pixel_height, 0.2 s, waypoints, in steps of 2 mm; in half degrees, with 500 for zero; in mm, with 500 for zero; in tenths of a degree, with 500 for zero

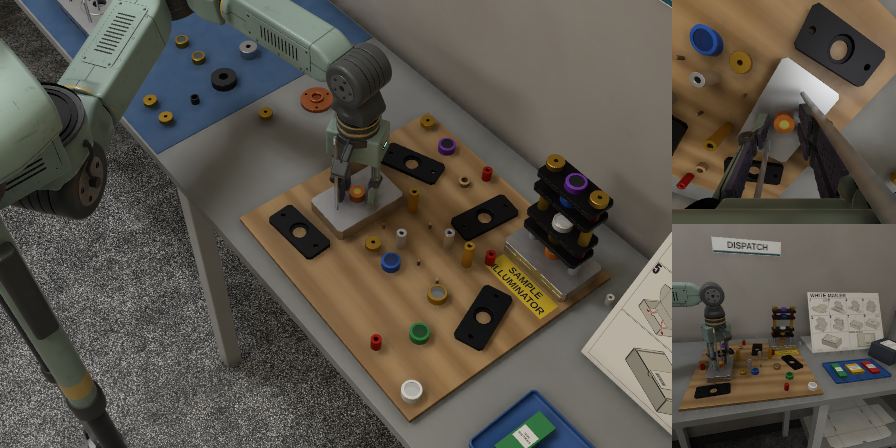R 19 1055 865, 0 100 0, -93 0 36, 37. Base. Camera 1909, -1 80 60, 100 1 0

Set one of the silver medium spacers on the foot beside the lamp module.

R356181436 B500500500
